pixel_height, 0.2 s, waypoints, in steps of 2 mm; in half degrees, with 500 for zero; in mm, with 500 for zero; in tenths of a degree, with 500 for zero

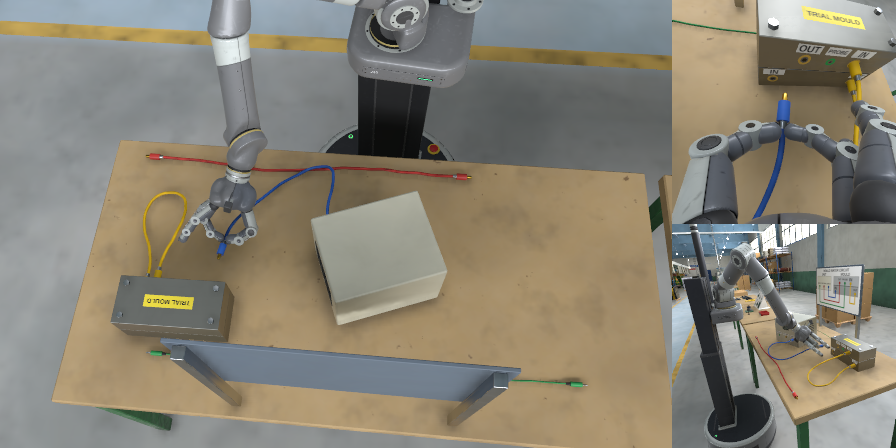R -330 1462 604, -28 73 -63, -96 -18 22, 3, tips 0 -16 159, 30 96 176, 0 10 161, -30 95 176. Base. Camera 2408, -3 91 40, 100 3 0

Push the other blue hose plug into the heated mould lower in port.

R223250458503487498497t500516490i500499500m500475483r500500500 B500500500
